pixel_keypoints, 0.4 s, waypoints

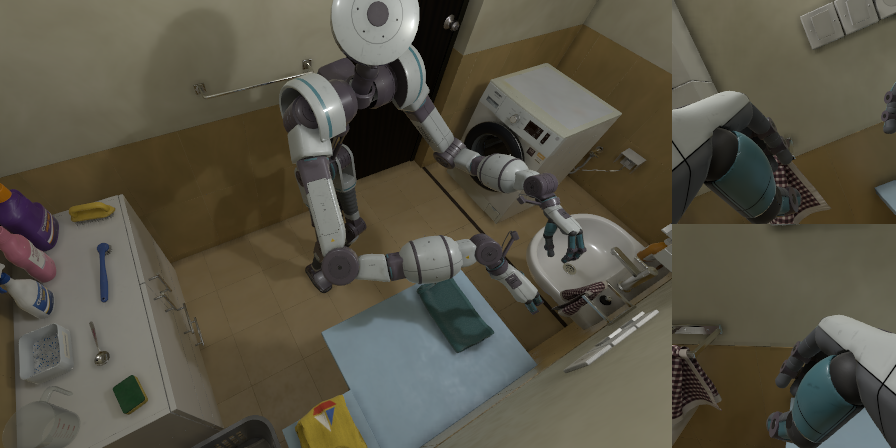R 631 236 1139, 54 41 73, 34 69 -64, 32, tips 21 32 153, 30 84 155, 6 85 155. L 773 107 1194, 4 94 33, -47 -28 84, 31, tips 21 -33 153, 30 -84 155, 6 -84 154. Base. Camera 2055, 6 -57 -82

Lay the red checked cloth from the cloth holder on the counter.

R701579506707580498720602490t500500500i500500500m500500499 L780519474753561474774573474t500500500i500500500m500500500 B500500500
